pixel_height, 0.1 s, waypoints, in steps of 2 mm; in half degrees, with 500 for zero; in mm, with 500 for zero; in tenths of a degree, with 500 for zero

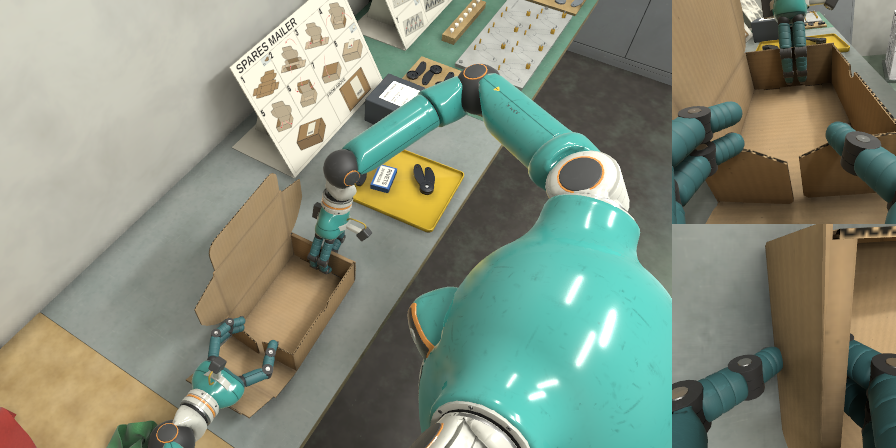R -26 1055 713, -14 96 -25, -49 -28 -83, 4, tips 0 -8 141, 12 13 144, -12 13 144. L -155 1000 512, 46 16 87, 86 16 -49, 54, tips 0 37 146, 12 -35 146, -12 -34 147. Base. Camera 1881, 0 79 61, 100 1 0

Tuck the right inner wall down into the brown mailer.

R325264410516500490496t500515494i500488496m500488496 L255339436499500500505t500506500i500500500m500499499 B500500500
